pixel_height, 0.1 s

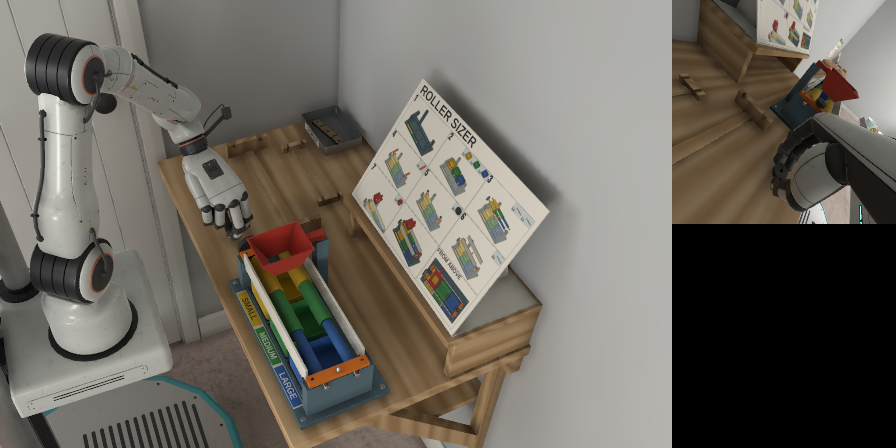R -221 1210 1201, 0 100 -1, 64 -1 -77, 20, tips 21 46 176, 34 87 178, 8 86 177, -14 58 83, -30 58 76. Base. Camera 1232, 1 71 71, 100 -2 0

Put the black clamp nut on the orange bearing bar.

R229221029500500500485t502515496i498490497m500493497r499501497l500501497 B500500500
